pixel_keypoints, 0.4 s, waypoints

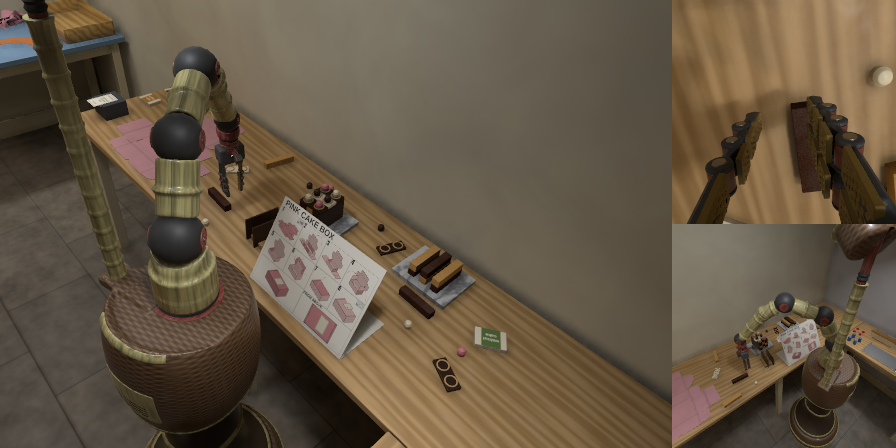R -373 -133 1826, -6 77 64, -83 32 -45, 42. Base. Camera 1222, 7 -76 -65

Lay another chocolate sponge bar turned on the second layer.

R382403515393440515378449514 B500500500
